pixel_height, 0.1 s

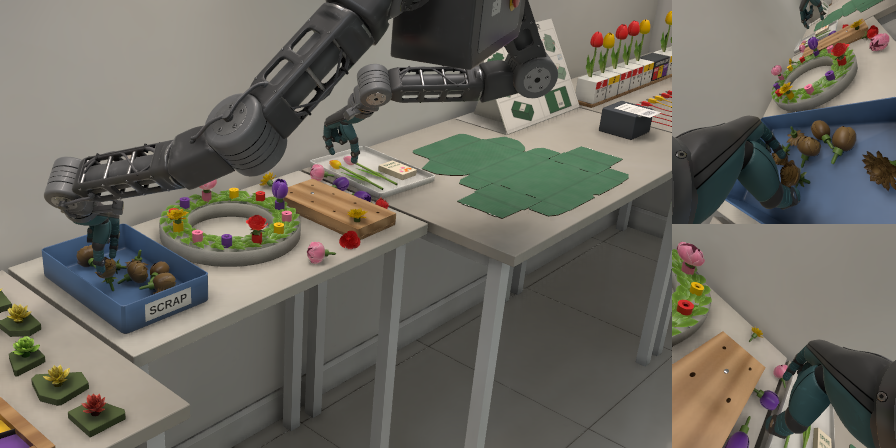R 49 749 1988, 13 98 13, -72 0 70, 38, tips 15 10 125, 16 82 125, 6 44 75, -10 41 66. L -397 795 1497, 0 100 0, -11 0 -99, 31, tips 15 -15 124, 15 -77 126, 6 -44 67, -10 -41 59. Base. Camera 866, 2 43 90, 100 -4 0

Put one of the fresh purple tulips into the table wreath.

R343155102486500514493t500508499i500491500m500500499r500500499 L114244107500501500517t500512500i500488500m500500506r500501506 B500500500
